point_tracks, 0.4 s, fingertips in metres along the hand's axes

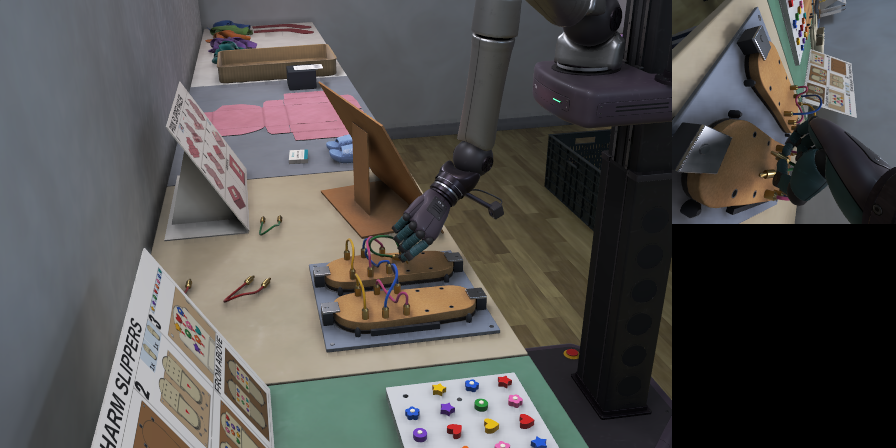R 122 61 1372, -62 64 46, -23 42 -88, 1, tips 18 35 107, 19 57 108, 6 45 62, -10 43 56, -22 42 51. Base. Camera 689, -4 -91 -42
0: (441.3, 214.6, 1.316)
1: (399.3, 252.1, 1.381)
2: (397.6, 257.1, 1.362)
3 thumb: (0.018, 0.035, 0.107)
4 index: (0.019, 0.057, 0.108)
5 middle: (0.006, 0.045, 0.062)
6 ring: (-0.010, 0.043, 0.056)
7 little: (-0.022, 0.042, 0.051)
base: (0.000, 0.000, 0.000)

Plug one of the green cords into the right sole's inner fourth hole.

0: (445.8, 219.0, 1.315)
1: (399.6, 252.9, 1.377)
2: (398.2, 257.7, 1.360)
3 thumb: (0.019, 0.043, 0.103)
4 index: (0.021, 0.050, 0.104)
5 middle: (0.006, 0.045, 0.063)
6 ring: (-0.011, 0.043, 0.055)
7 little: (-0.021, 0.041, 0.052)
